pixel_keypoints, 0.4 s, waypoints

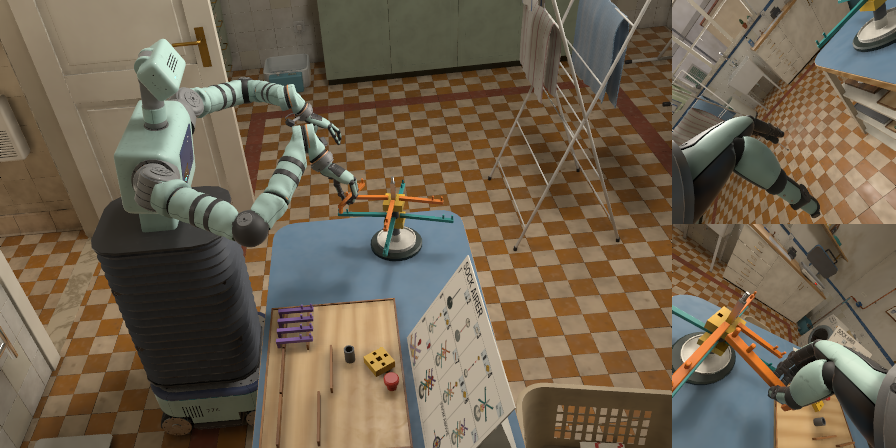R 30 -69 1747, 13 78 61, 86 22 -46, 7, tips 13 30 104, 20 49 105, 5 49 106. L -41 -273 2164, 10 78 61, -99 10 3, 81, tips 13 10 103, 18 -89 104, 3 -90 105. Base. Camera 1256, -10 -78 -61

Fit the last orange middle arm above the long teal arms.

R535361543536414541542414545t501515495i499494498m500492496 L483331500472381500502376500 B500500500
